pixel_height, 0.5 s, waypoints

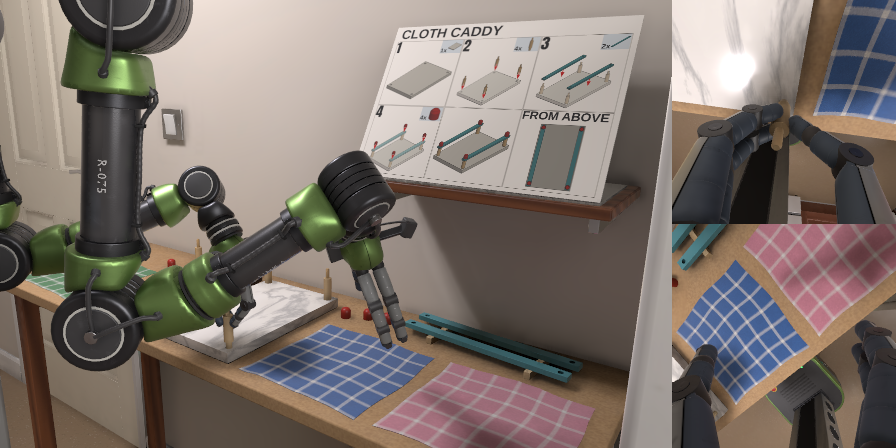R 61 330 807, 24 94 24, 27 17 -95, 126, tips 0 -75 146, 12 74 147, -12 74 147. L -190 420 973, -5 100 1, 82 5 -57, 5, tips 0 11 145, 12 -9 146, -12 -13 147. Base. Camera 501, 0 24 97, 100 -1 0

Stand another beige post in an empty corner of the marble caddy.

R374306172i500500500 L229324067500500500495t500484493i500511495m500518492 B500500500
